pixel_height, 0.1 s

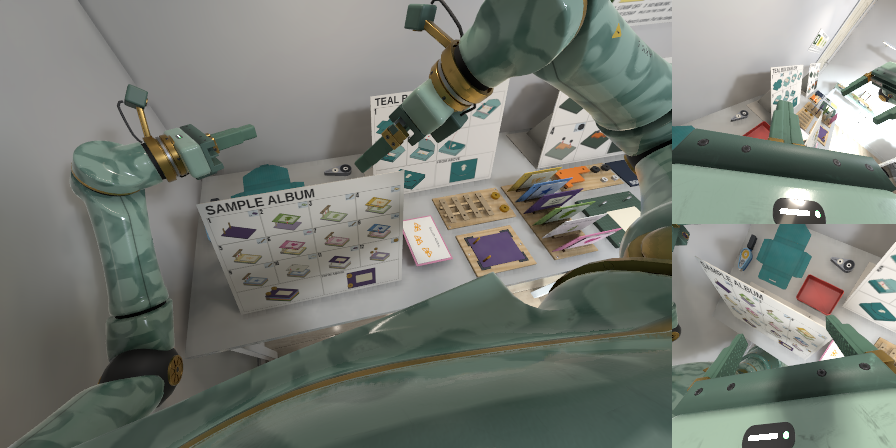R 76 263 313, -46 86 21, 59 12 80, 110. L -159 286 375, 76 15 64, 65 -26 -71, 0. Base. Camera 642, 0 85 53, 100 0 0

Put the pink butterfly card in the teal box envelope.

R387147368495505492500 L247131356
